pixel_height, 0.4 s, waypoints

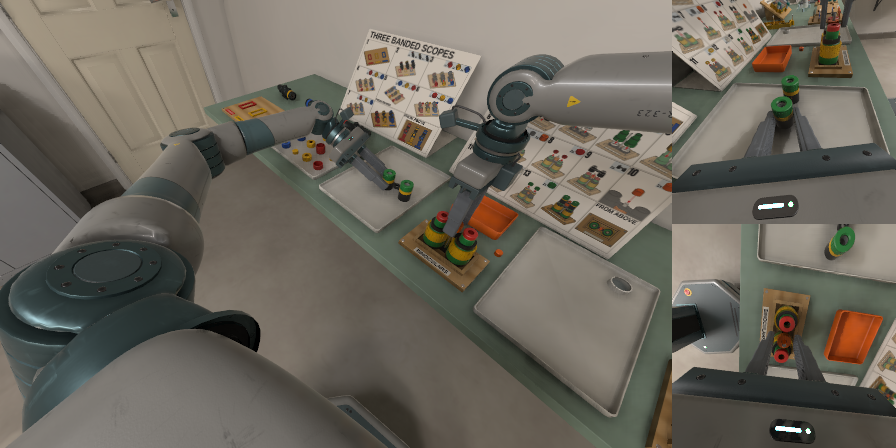R 246 397 358, 0 100 0, 75 0 66, 36. L 143 473 590, 74 50 -45, -52 0 -86, 33. Base. Camera 496, 0 74 67, 100 0 0

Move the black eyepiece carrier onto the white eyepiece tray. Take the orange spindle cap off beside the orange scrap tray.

R457223099500500500465 L386180022501500501527 B500500500
